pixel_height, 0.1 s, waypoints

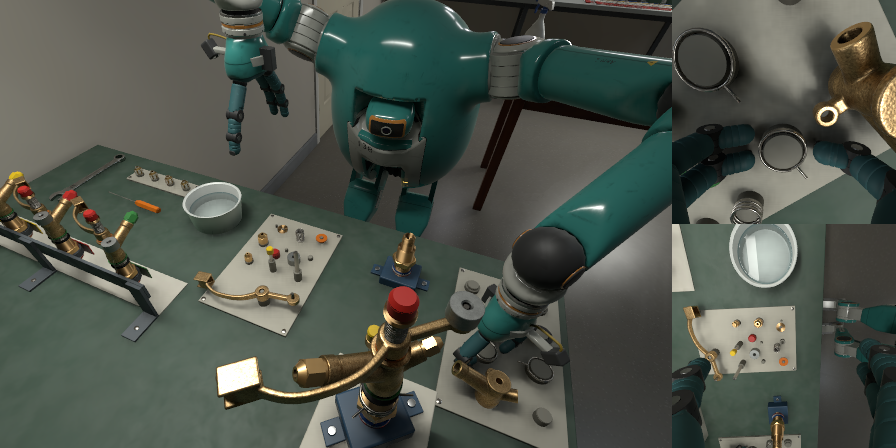R -132 289 558, 0 100 1, 38 -1 93, 126, tips 0 -75 146, 12 74 147, -12 74 147. L 248 529 259, 0 100 0, -89 0 -46, 45, tips 0 31 129, 12 -31 131, -12 -30 130. Base. Camera 537, 1 69 73, 100 -2 0

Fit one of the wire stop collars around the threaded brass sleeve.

R258124248500499500500 L483352009500500500482t500488500i500512499m500512500 B501499500
